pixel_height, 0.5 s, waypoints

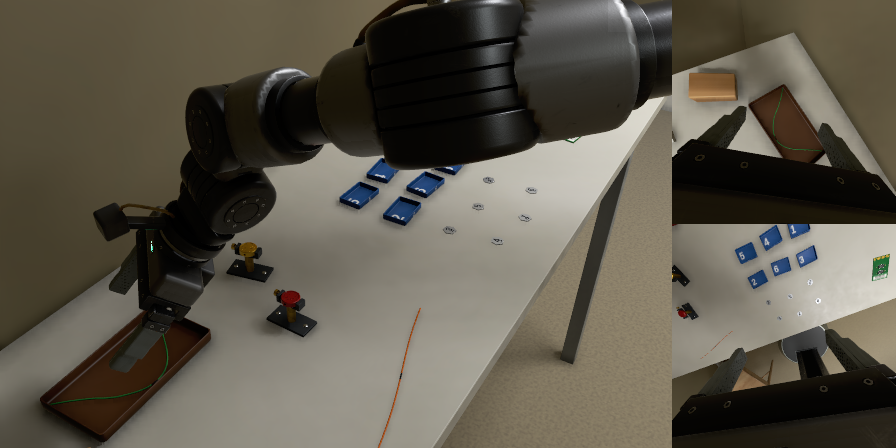R 229 345 914, 0 100 0, 67 0 74, 110. L -230 541 570, -61 79 -6, -23 -10 97, 100. Camera 661, 0 59 81, 100 0 0

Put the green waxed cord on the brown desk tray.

R511025316 L127305138500500499509
